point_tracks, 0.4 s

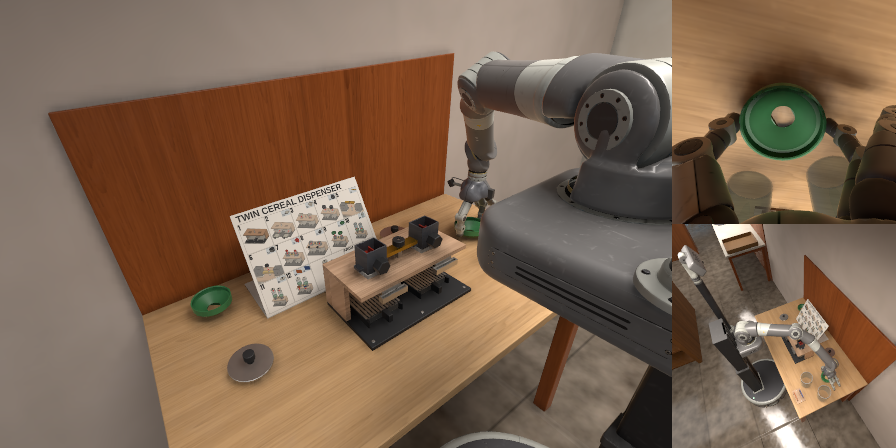R 486 -1 1246, 7 87 49, 75 -37 54, 108, tips 0 -68 176, 30 123 158, 0 63 178, -30 125 157. Base. Camera 678, -8 -87 -48
0: (473.7, 192.4, 1.188)
1: (459.7, 229.5, 1.212)
2: (479.0, 216.4, 1.281)
3: (0.000, -0.068, 0.176)
4: (0.030, 0.123, 0.158)
5: (0.000, 0.063, 0.178)
6: (-0.030, 0.125, 0.157)
base: (0.000, 0.000, 0.000)

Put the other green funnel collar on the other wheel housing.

0: (473.8, 191.7, 1.186)
1: (461.2, 227.9, 1.214)
2: (477.6, 216.7, 1.274)
3: (0.000, -0.043, 0.176)
4: (0.030, 0.113, 0.167)
5: (0.000, 0.025, 0.175)
6: (-0.030, 0.115, 0.165)
